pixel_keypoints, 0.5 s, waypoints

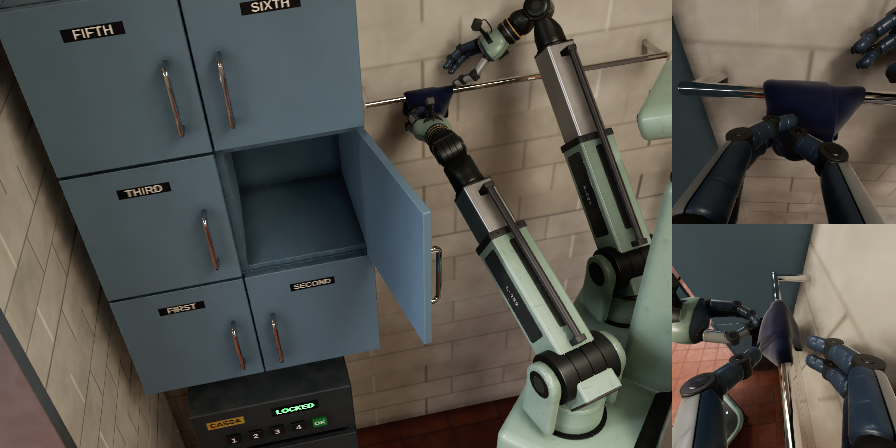R 294 -372 1718, -73 53 42, -11 -71 70, 48, tips 0 -33 145, 12 32 146, -12 32 146. L 209 -272 1723, -16 -46 87, 98 -18 9, 0, tips 0 1 145, 12 6 143, -12 -10 148. Camera 2299, -9 -78 -62

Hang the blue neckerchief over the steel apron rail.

R630252509595308512589287508t500501500i500499501m500499501 L596363504t500473482i500512492m500526487
